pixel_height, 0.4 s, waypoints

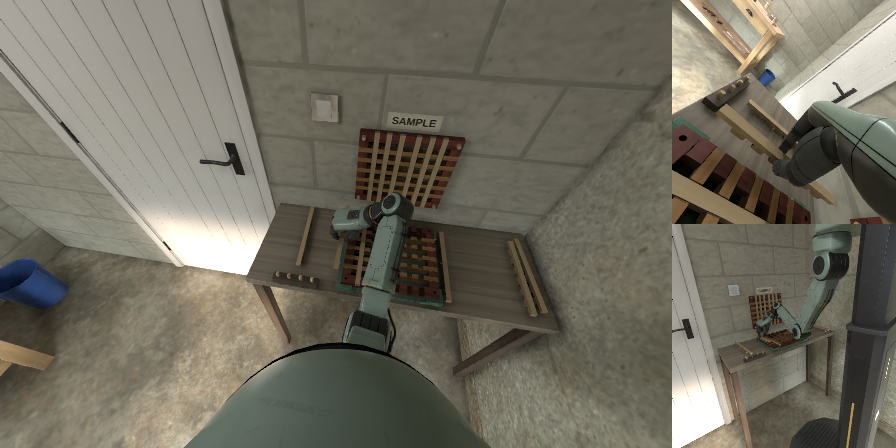R 20 707 550, -12 97 22, -97 -16 20, 2, tips 19 41 148, 21 70 150, 9 53 76, -14 51 68. Base. Head 1 49. Camera 796, 0 76 66, 100 0 0

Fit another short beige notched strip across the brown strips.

R366245085502502513498t501512497i502488496m500500500r500500500 B500500500 E500505
